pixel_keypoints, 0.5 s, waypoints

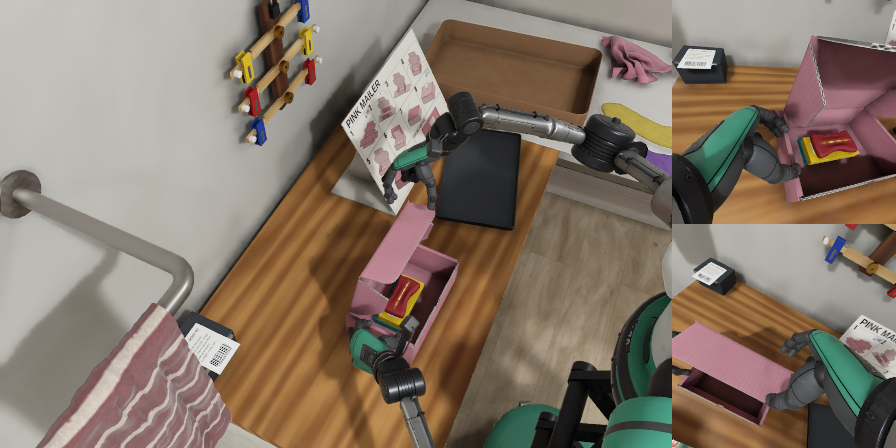R 154 -49 1200, 9 84 54, -86 -20 46, 71, tips 15 4 125, 24 90 125, 6 89 125, -10 41 66, -22 39 60. L 95 227 1222, 37 -5 93, 90 25 -35, 53, tips 17 -13 125, 24 -81 126, 7 -81 125, -10 -40 66, -21 -39 59. Base. Camera 1195, -4 -62 -79

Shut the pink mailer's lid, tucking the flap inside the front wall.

R527439476562511484525500491i500500500m500500500r500500499l500500500 L526685509561672508529655508t498499499i499500500m499500501r500500500l500499499 B500500500
